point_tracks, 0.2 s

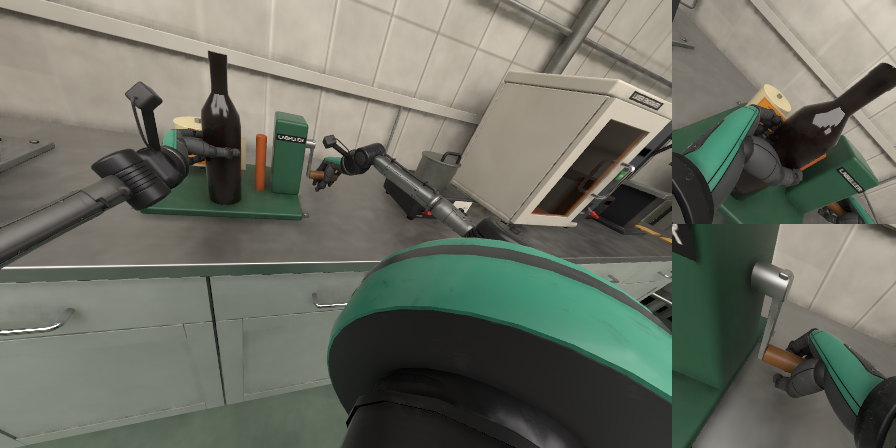R -59 -124 717, -56 64 52, -20 -72 67, 10, tips 15 34 124, 21 60 125, 4 58 125, -12 59 122, -28 61 110. L -250 -170 486, 50 -26 83, 82 47 -34, 69, tips 15 -4 124, 21 -89 125, 4 -87 126, -13 -87 122, -27 -87 109. Camera 342, 22 -80 -55
0: (338.1, 154.1, 0.654)
1: (317.4, 187.0, 0.707)
2: (316.0, 181.3, 0.727)
3: (0.015, 0.034, 0.124)
4: (0.021, 0.060, 0.125)
5: (0.004, 0.058, 0.125)
6: (-0.012, 0.059, 0.122)
7: (-0.028, 0.061, 0.110)
10: (155.6, 142.7, 0.387)
11: (233.3, 151.9, 0.471)
12: (206.9, 137.6, 0.501)
13: (0.015, -0.004, 0.124)
14: (0.021, -0.089, 0.125)
15: (0.004, -0.087, 0.126)
16: (-0.013, -0.087, 0.122)
17: (-0.027, -0.087, 0.109)

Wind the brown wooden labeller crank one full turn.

0: (338.2, 154.1, 0.654)
1: (317.4, 186.7, 0.708)
2: (316.2, 181.6, 0.726)
3: (0.015, 0.035, 0.124)
4: (0.021, 0.057, 0.125)
6: (-0.013, 0.057, 0.122)
7: (-0.028, 0.059, 0.110)
10: (156.0, 143.1, 0.386)
11: (231.1, 150.6, 0.473)
12: (209.7, 139.2, 0.498)
13: (0.017, -0.040, 0.119)
14: (0.021, -0.072, 0.125)
15: (0.004, -0.082, 0.125)
16: (-0.013, -0.084, 0.122)
17: (-0.028, -0.087, 0.109)
